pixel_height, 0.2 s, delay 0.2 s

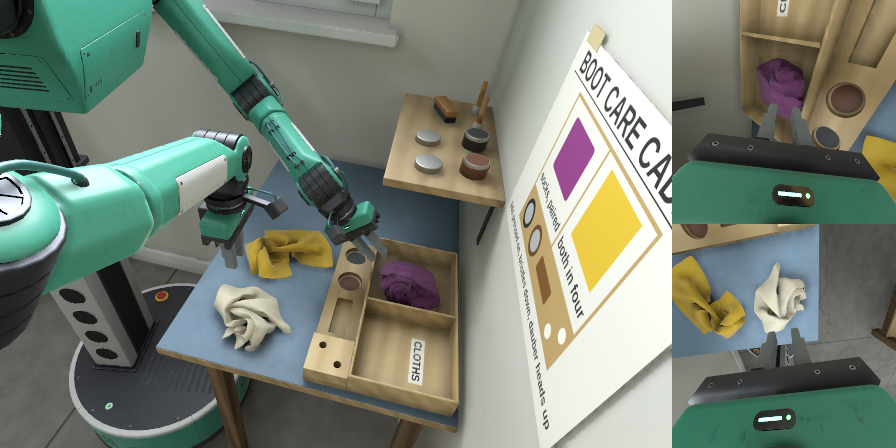R -146 526 492, 0 100 -1, -20 -1 -98, 22. L 135 628 616, 65 75 -14, -73 66 17, 22. Base. Camera 731, 5 66 75, 100 -7 0

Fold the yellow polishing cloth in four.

R234255204 L366239125501500499510
